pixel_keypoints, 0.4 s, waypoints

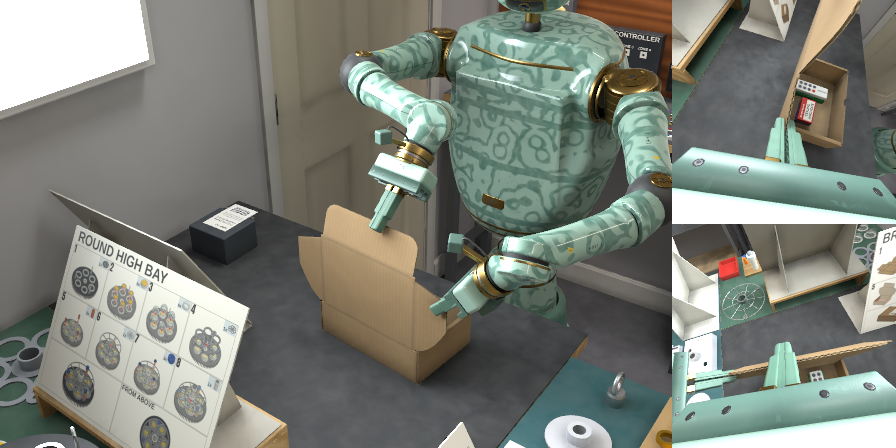R 74 1 1377, -47 88 -8, -72 -33 61, 0. L 180 143 1343, -54 42 73, 59 -43 68, 2. Base. Camera 1000, -4 -86 -50

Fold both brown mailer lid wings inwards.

R586435534561524534550517536 L648584499604619498599627501 B500500500
